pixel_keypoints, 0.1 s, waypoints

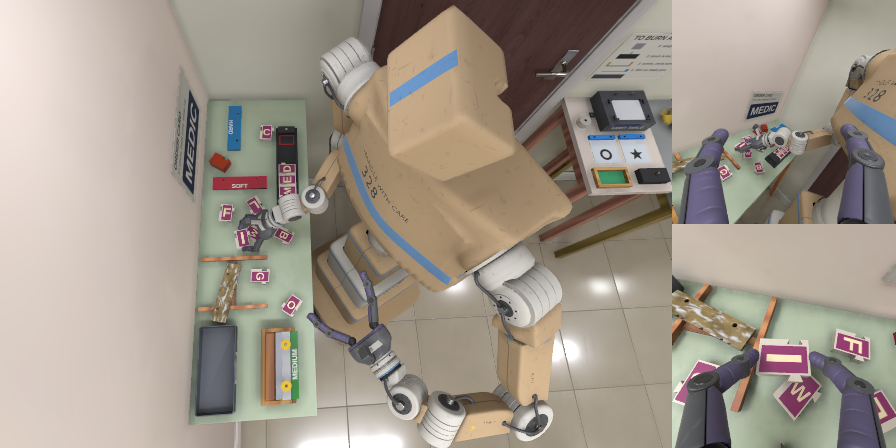R -298 44 1220, -73 38 57, -25 -92 30, 55, tips 0 -36 146, 0 35 146. L 5 160 815, -58 -76 29, 75 -64 -17, 126, tips 0 75 146, 0 -74 147. Base. Camera 1258, 7 -32 -95

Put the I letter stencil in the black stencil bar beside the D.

R435467515417509513410485508t500515497i500479495 L535680500527578500476639500 B500500500
